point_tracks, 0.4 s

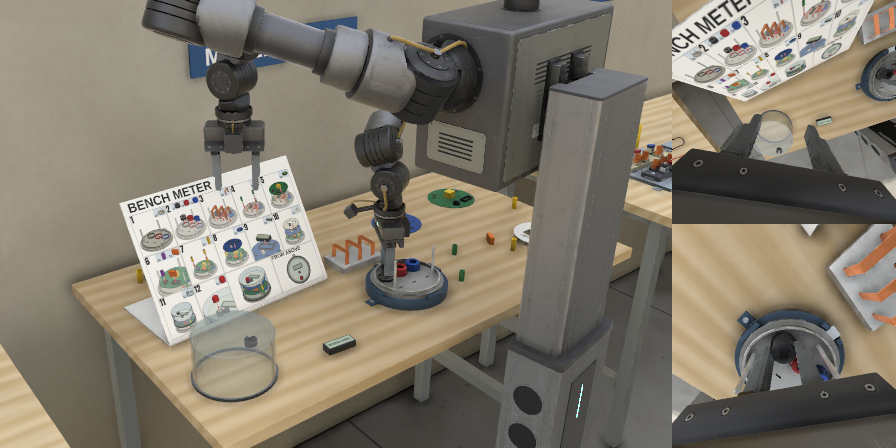R 115 95 1721, 0 90 43, -14 -43 89, 30. L -192 -79 1485, -1 90 43, 100 -1 4, 60. Base. Camera 893, 1 -90 -43
0: (388.0, 216.8, 1.669)
1: (388.4, 270.5, 1.699)
2: (384.0, 259.8, 1.744)
10: (233.3, 122.8, 1.433)
11: (256.8, 182.1, 1.486)
12: (215.3, 182.2, 1.483)
base: (0.000, 0.000, 0.000)

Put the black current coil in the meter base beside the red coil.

0: (387.7, 221.7, 1.674)
1: (386.8, 271.9, 1.717)
2: (385.0, 267.6, 1.735)
10: (233.4, 122.7, 1.433)
11: (256.8, 182.0, 1.486)
12: (215.4, 182.1, 1.483)
